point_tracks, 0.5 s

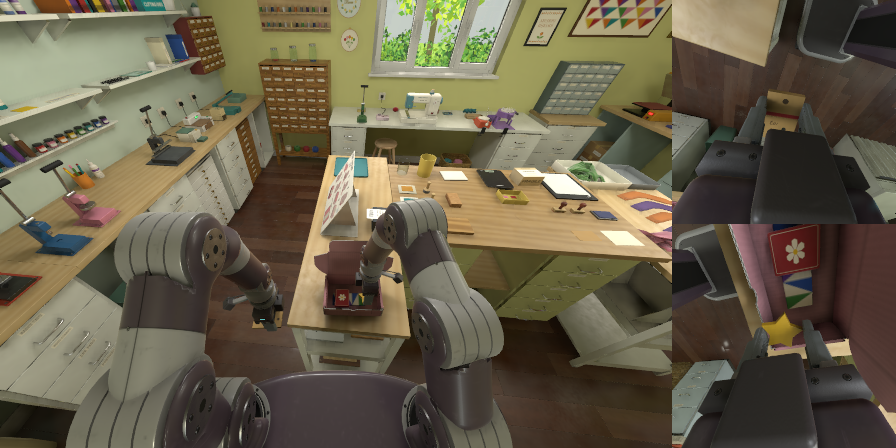R 111 252 804, 1 73 69, 3 -69 73, 51. L -190 286 680, 0 72 69, 4 69 -72, 47. Base. Camera 851, 0 -72 -70
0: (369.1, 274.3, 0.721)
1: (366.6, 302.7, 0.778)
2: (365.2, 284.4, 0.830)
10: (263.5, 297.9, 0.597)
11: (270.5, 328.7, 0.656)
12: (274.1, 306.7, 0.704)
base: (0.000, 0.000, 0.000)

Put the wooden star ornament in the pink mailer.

0: (359.6, 278.8, 0.792)
1: (357.5, 301.1, 0.859)
2: (357.0, 290.0, 0.892)
10: (263.4, 298.1, 0.596)
11: (271.1, 325.0, 0.663)
12: (273.5, 310.4, 0.695)
